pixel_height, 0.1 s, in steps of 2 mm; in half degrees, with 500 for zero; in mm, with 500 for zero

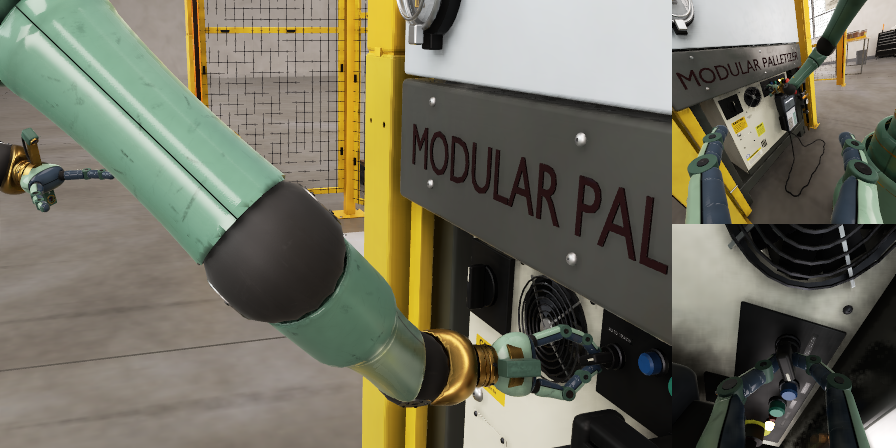R 235 298 638, 98 4 17, -2 -94 34, 4, tips 0 -6 95, 0 9 96. L -323 198 919, 80 7 -60, -59 25 -77, 83, tips 0 50 96, 0 -49 97. Camera 962, 0 25 97, 100 0 0

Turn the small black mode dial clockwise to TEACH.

R590361332500501500496t500507495i500488493 L076189382
